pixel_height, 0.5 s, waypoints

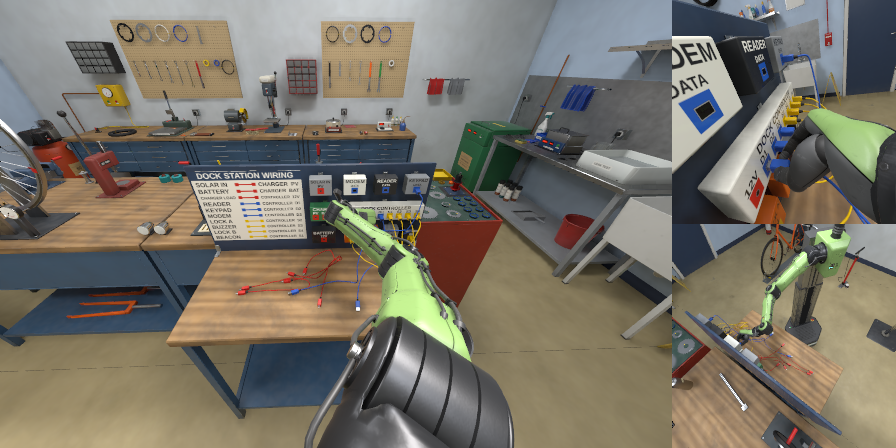R 112 508 753, 3 69 72, 100 -2 -2, 2, tips 14 35 123, 16 59 124, 7 45 62, -10 43 56. Base. Head -60 36. Camera 724, 0 58 82, 100 0 0

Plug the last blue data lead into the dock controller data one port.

R362217218499499501498t505533483i507469483m500499501r500499500 B500500500
